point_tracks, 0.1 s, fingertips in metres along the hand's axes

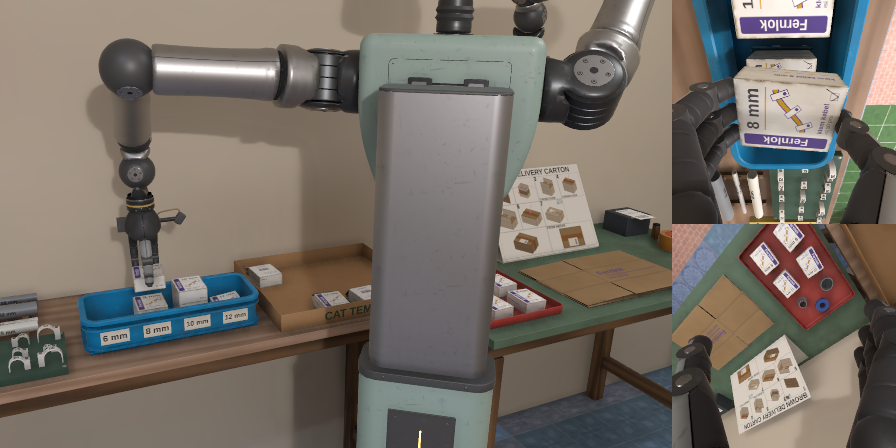R 462 -277 1559, -2 95 30, -98 -8 20, 126, tips 0 -75 145, 23 74 147, 0 74 147, -23 74 147. L -432 107 1421, 0 95 31, 35 29 -89, 80, tips 0 52 145, 23 -45 147, 0 -45 147, -23 -45 147. Base. Camera 1488, 2 -95 -30
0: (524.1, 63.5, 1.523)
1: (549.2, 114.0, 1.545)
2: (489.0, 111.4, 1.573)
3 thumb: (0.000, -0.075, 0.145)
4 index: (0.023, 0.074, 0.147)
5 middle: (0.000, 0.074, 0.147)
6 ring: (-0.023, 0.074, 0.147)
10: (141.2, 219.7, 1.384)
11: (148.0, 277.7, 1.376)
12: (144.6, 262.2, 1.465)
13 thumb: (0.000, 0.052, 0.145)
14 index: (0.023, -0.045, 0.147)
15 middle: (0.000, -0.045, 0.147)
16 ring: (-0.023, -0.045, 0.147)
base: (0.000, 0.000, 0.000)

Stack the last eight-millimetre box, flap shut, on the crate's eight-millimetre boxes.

0: (524.1, 63.7, 1.523)
1: (549.2, 114.2, 1.545)
2: (489.0, 111.6, 1.574)
10: (129.7, 220.9, 1.375)
11: (137.3, 277.8, 1.376)
12: (132.7, 264.6, 1.449)
13 thumb: (0.000, 0.043, 0.146)
14 index: (0.023, -0.040, 0.147)
15 middle: (0.000, -0.041, 0.147)
16 ring: (-0.023, -0.039, 0.147)
